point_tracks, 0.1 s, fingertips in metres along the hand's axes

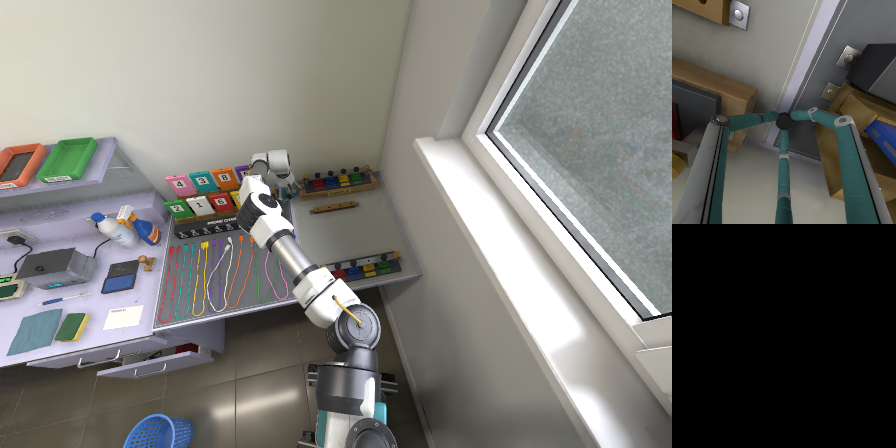R -230 -138 1257, -4 37 93, -100 3 -5, 22, tips 0 -16 199, 15 9 199, -17 10 199. Base. Head -84 56. Camera 997, 0 -55 -83
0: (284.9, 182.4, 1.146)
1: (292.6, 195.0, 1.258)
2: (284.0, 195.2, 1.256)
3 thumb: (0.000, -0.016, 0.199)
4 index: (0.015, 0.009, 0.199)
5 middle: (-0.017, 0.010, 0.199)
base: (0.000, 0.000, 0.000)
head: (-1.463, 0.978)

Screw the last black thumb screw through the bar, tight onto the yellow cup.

0: (286.7, 181.2, 1.122)
1: (292.8, 194.2, 1.234)
2: (287.1, 194.2, 1.233)
3 thumb: (0.000, -0.009, 0.197)
4 index: (0.006, 0.003, 0.196)
5 middle: (-0.009, 0.005, 0.197)
head: (-1.461, 0.978)
